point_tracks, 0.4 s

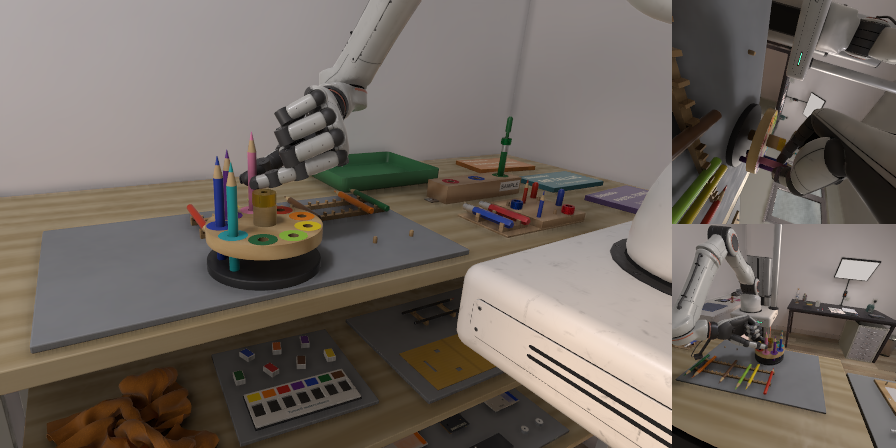R -107 -65 619, -78 49 -39, 55 25 -80, 0, tips 22 53 177, 23 80 178, 9 64 90, -14 61 79, -31 59 72. Base. Camera 273, 4 -94 -35
0: (325.8, 139.3, 0.666)
1: (254.2, 174.6, 0.627)
2: (260.3, 176.9, 0.611)
3: (0.022, 0.053, 0.177)
4: (0.023, 0.080, 0.178)
5: (0.009, 0.064, 0.090)
6: (-0.014, 0.061, 0.079)
7: (-0.031, 0.059, 0.072)
base: (0.000, 0.000, 0.000)

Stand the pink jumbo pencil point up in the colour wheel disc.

0: (325.5, 146.4, 0.670)
1: (254.3, 182.0, 0.631)
2: (260.3, 184.5, 0.615)
3: (0.025, 0.065, 0.173)
4: (0.025, 0.068, 0.174)
5: (0.009, 0.063, 0.090)
6: (-0.014, 0.061, 0.080)
7: (-0.030, 0.059, 0.073)
